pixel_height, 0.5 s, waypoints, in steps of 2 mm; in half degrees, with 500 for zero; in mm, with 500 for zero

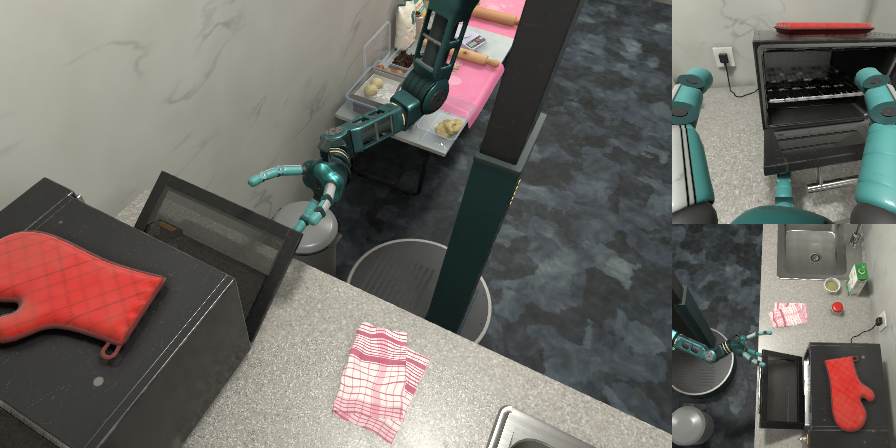R -79 755 656, -62 5 -78, -66 49 56, 148, tips 0 -84 153, 73 42 153, -75 44 151. Camera 1872, 2 77 64, 100 -2 0

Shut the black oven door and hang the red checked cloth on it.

R254217596513500489500t500500500i500500500m506496502
